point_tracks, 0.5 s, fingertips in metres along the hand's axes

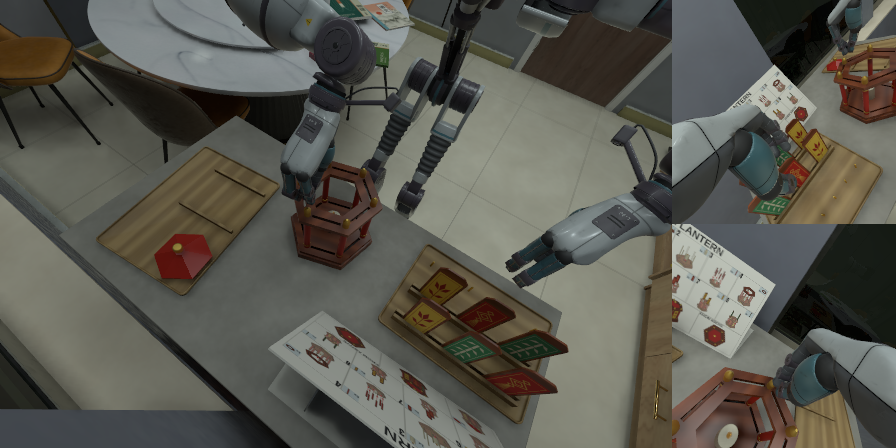R -57 -64 601, -11 53 84, -58 66 -48, 0, tips 22 51 154, 34 64 155, 9 63 154. L 343 69 527, -10 52 85, 86 -39 34, 40, tips 22 -28 153, 34 -88 155, 9 -88 154. Base. Camera 704, 9 -53 -85
0: (308.4, 146.5, 0.500)
1: (309.7, 188.0, 0.606)
2: (303.4, 194.1, 0.596)
3 thumb: (0.022, 0.051, 0.154)
4 index: (0.034, 0.064, 0.155)
5 middle: (0.009, 0.063, 0.154)
10: (586.7, 227.3, 0.425)
11: (541.9, 254.9, 0.537)
12: (520.0, 269.7, 0.516)
13 thumb: (0.022, -0.028, 0.153)
14 index: (0.034, -0.088, 0.155)
15 middle: (0.009, -0.088, 0.154)
base: (0.000, 0.000, 0.000)

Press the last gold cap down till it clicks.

0: (301.1, 123.0, 0.540)
1: (303.6, 165.7, 0.646)
2: (297.6, 171.1, 0.636)
3 thumb: (0.022, 0.056, 0.152)
4 index: (0.033, 0.063, 0.154)
5 middle: (0.009, 0.062, 0.154)
10: (586.0, 226.6, 0.426)
11: (541.5, 254.4, 0.537)
12: (519.6, 269.2, 0.517)
13 thumb: (0.022, -0.027, 0.153)
14 index: (0.034, -0.088, 0.154)
15 middle: (0.009, -0.088, 0.155)
